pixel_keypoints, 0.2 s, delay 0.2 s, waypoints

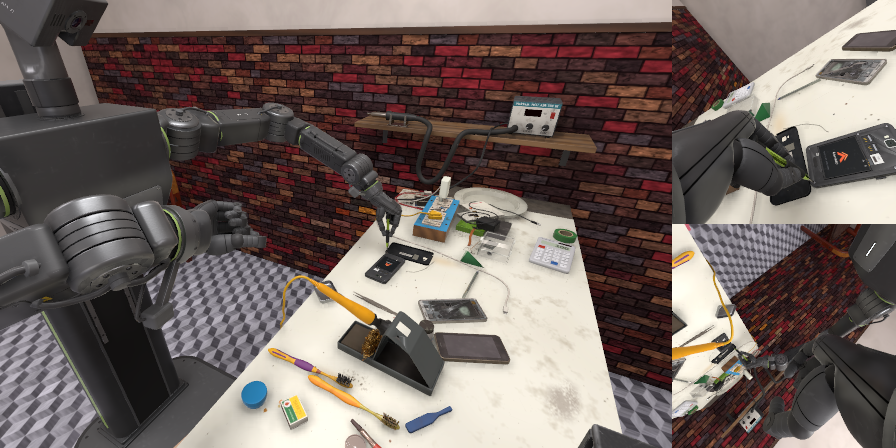R -102 18 472, 89 1 47, -46 -15 88, 16, tips 14 20 91, 14 59 92, 5 37 62, -8 34 56, -18 33 50. L 150 25 956, 1 94 34, -97 -8 24, 0, tips 14 -29 104, 14 -46 106, 5 -38 53, -8 -34 48, -17 -32 45. Camera 558, 0 -88 -48

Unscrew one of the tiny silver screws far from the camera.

R333518501429521503424515495t500499500i501500500m500500499r500500499l501500500 L548453494549514493554510507t502480492i504520490r500500500l500499500
